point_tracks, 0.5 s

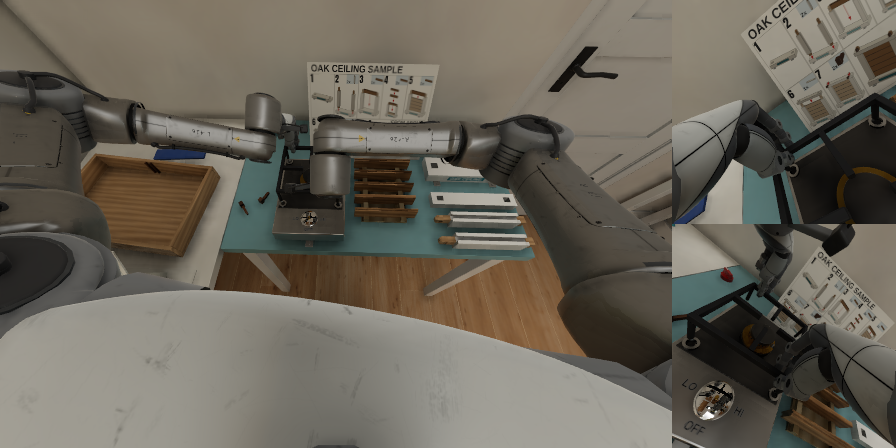R -18 -93 657, 2 45 89, 3 -89 45, 2, tips 17 43 134, 28 61 135, 7 61 134, -11 46 60. L -141 -252 741, 2 45 89, -2 89 -45, 2, tips 17 -42 133, 26 -61 136, 7 -61 134, -11 -47 60. Base. Head 10 62. Camera 663, 0 -47 -89
0: (326.3, 162.6, 0.550)
1: (328.5, 194.3, 0.652)
2: (328.9, 187.9, 0.662)
3: (0.017, 0.043, 0.134)
4: (0.028, 0.061, 0.135)
5: (0.007, 0.061, 0.134)
6: (-0.011, 0.046, 0.060)
10: (283.7, 114.0, 0.634)
11: (291.5, 148.7, 0.736)
12: (292.2, 143.6, 0.746)
13: (0.017, -0.042, 0.133)
14: (0.026, -0.061, 0.136)
15: (0.007, -0.061, 0.134)
16: (-0.011, -0.047, 0.060)
base: (0.000, 0.000, 0.000)
head: (0.176, 1.082)

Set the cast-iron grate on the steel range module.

0: (326.8, 164.3, 0.554)
1: (329.1, 195.2, 0.657)
2: (329.5, 189.5, 0.666)
3: (0.014, 0.085, 0.109)
4: (0.021, 0.039, 0.125)
5: (0.006, 0.041, 0.123)
10: (284.5, 115.9, 0.639)
11: (292.5, 149.9, 0.741)
12: (293.2, 145.4, 0.750)
13: (0.018, -0.082, 0.110)
14: (0.020, -0.036, 0.123)
15: (0.006, -0.044, 0.125)
head: (0.178, 1.081)
